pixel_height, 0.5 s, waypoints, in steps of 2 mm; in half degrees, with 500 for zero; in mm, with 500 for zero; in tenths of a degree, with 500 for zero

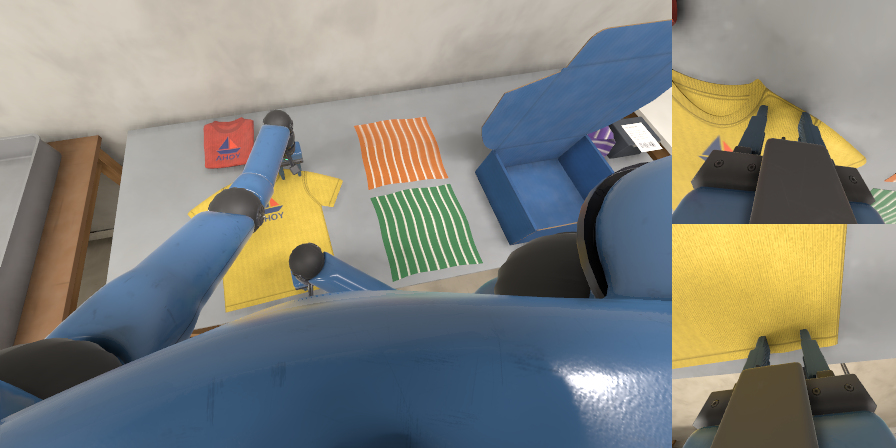R -62 780 159, 0 100 0, 97 0 25, 45. L -154 780 533, 0 100 0, 97 0 25, 46. Base. Camera 1594, 0 92 40, 100 0 0

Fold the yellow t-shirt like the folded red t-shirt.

R313282406500500500493 L290173405500500499493 B500500500
